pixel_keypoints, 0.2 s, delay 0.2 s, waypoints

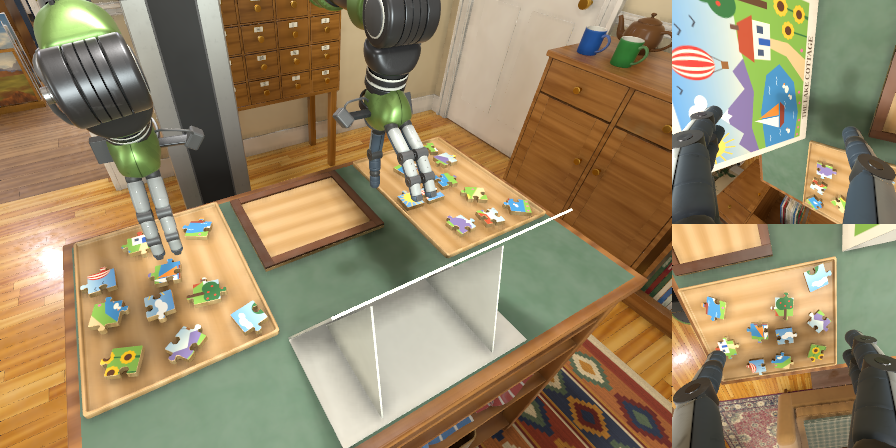R -258 -15 562, -2 74 67, 40 62 -67, 126, tips 0 -75 146, 12 74 147, -12 74 147. L 94 -63 597, 18 95 27, -36 -19 91, 126, tips 0 75 145, 12 -74 147, -12 -74 147. Base. Camera 585, 2 -74 -68

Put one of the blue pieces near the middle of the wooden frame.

R299377500321443500331533500 L548321501538433501585447501 B535595536
